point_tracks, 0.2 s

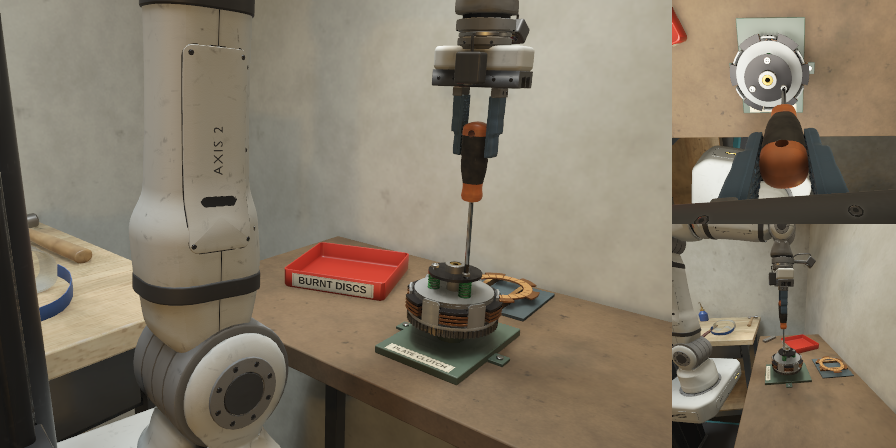R 176 -98 725, -2 97 26, 80 17 -57, 31. Camera 384, 2 -96 -26
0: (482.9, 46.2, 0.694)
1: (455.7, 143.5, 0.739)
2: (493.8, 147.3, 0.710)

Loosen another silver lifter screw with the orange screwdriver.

0: (483.9, 48.1, 0.694)
1: (467.7, 146.9, 0.725)
2: (483.9, 147.4, 0.724)
